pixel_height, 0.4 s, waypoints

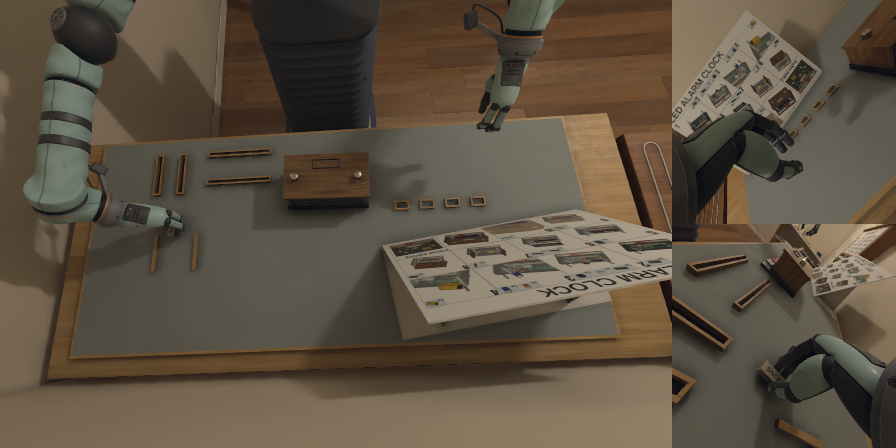R -390 655 184, 0 100 0, 99 0 -14, 12, tips 13 26 105, 20 51 106, 5 51 106. L 259 546 360, 0 100 0, 4 0 100, 21, tips 13 -22 105, 20 -56 106, 5 -56 105. Base. Camera 682, -5 96 26, 100 5 0

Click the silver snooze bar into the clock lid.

R166215076500517500488t501509498i499495499m499496497 L483116136500500500501t500500500i500500500m500501500 B500500500
